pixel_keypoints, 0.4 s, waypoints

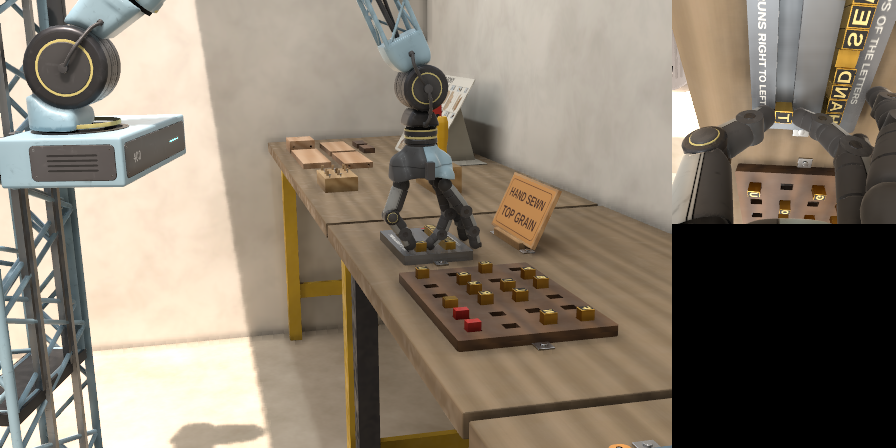R 157 26 1485, 3 97 23, 98 -7 18, 16, tips 0 -21 176, 30 95 176, 0 18 178, -30 95 176. Camera 402, -3 -97 -23

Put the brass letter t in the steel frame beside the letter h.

R583425500572521500594519500t500496500i500501500m500504500r500501500
